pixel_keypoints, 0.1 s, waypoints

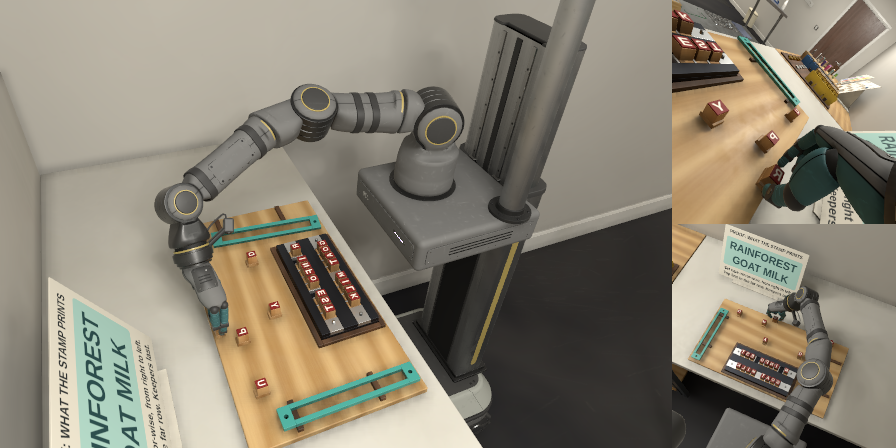R -205 170 901, -5 77 64, 47 58 -67, 15, tips 13 20 104, 13 59 105, 5 36 63. Base. Camera 754, 5 -77 -63

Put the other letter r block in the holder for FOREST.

R375573503380638500384654505t500505500i500493500m501501500 B500499500
